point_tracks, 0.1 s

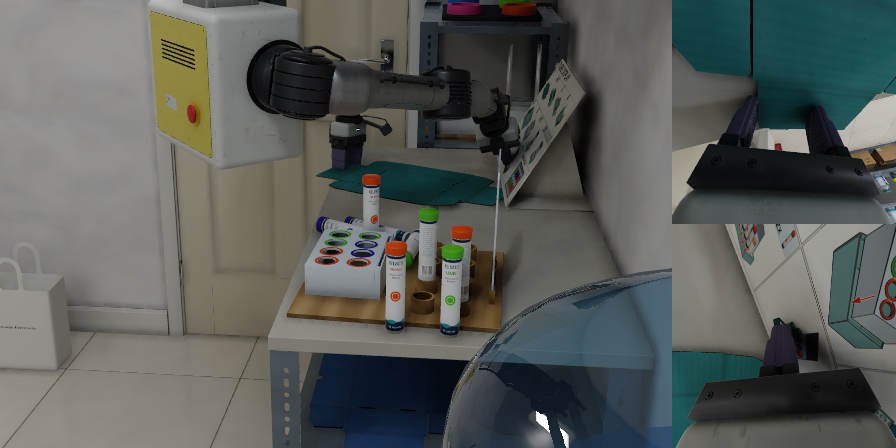R 415 -165 2269, 38 62 68, 92 -16 -37, 0. L 27 -158 2373, -5 97 25, -53 19 -83, 61. Base. Camera 1528, 0 -94 -34
0: (492.2, 120.9, 2.187)
1: (501.5, 156.0, 2.272)
2: (509.5, 154.5, 2.265)
10: (348.3, 114.0, 2.343)
11: (337.3, 163.1, 2.340)
12: (353.8, 158.9, 2.407)
base: (0.000, 0.000, 0.000)

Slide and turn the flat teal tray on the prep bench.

0: (496.2, 123.7, 2.181)
1: (505.6, 159.1, 2.266)
2: (515.1, 157.1, 2.257)
10: (348.3, 116.8, 2.342)
11: (336.7, 165.6, 2.336)
12: (352.9, 162.2, 2.403)
